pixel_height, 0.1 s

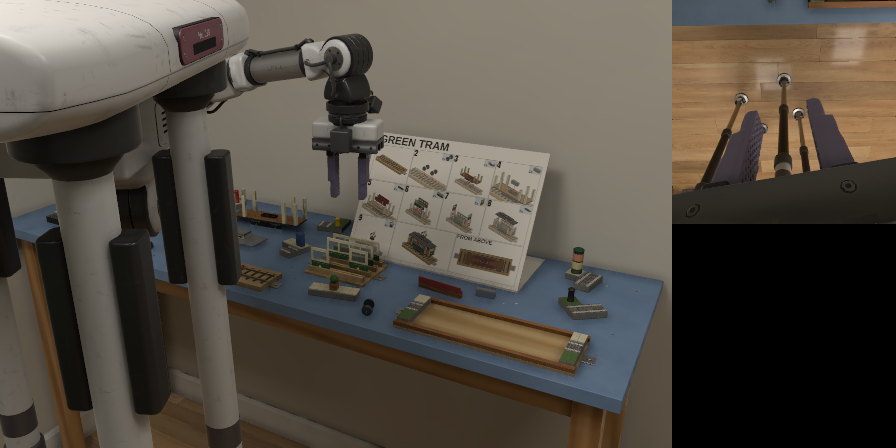R 15 364 1091, 0 100 0, 95 0 -32, 38. Base. Camera 655, -1 36 93, 100 2 0

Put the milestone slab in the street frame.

R322190274500514501499 B500500500
